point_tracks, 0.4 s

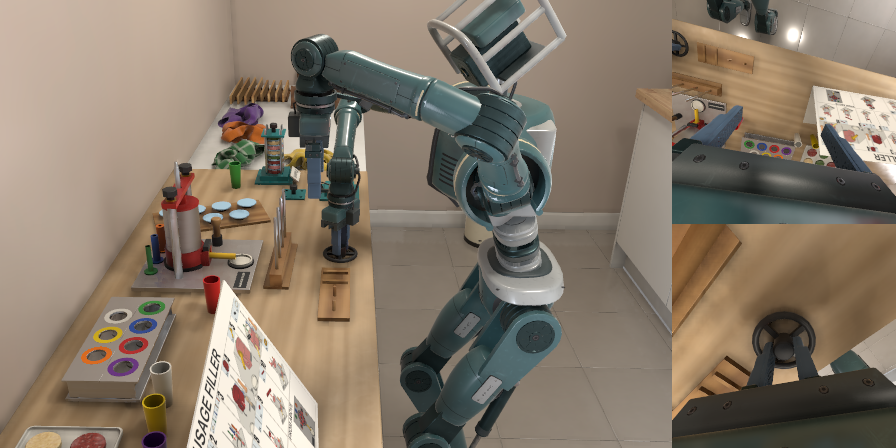R 11 59 1725, -1 90 44, 53 -36 76, 26. L -34 -80 1173, -1 90 43, -2 43 -90, 110. Base. Camera 826, 1 -90 -43
0: (340.1, 203.1, 1.672)
1: (334.6, 249.8, 1.707)
2: (344.2, 242.7, 1.742)
10: (314.6, 108.9, 1.121)
11: (313.1, 191.4, 1.114)
12: (316.9, 163.2, 1.231)
base: (0.000, 0.000, 0.000)

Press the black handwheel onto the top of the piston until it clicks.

0: (334.6, 176.3, 1.661)
1: (331.9, 222.0, 1.706)
2: (336.3, 219.2, 1.721)
10: (314.6, 109.0, 1.121)
11: (313.2, 191.5, 1.114)
12: (316.9, 163.3, 1.231)
